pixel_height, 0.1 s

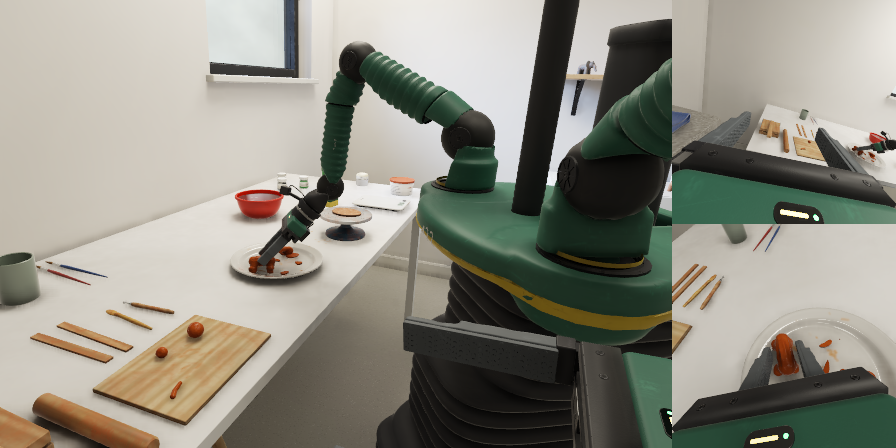R -184 449 1067, -67 74 -8, -12 0 99, 41. L 39 174 209, -90 7 43, 43 -7 90, 110. Base. Camera 496, 1 31 95, 100 -2 0

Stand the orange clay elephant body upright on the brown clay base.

R262259036500500500500 L394392323500500500500 B500500500
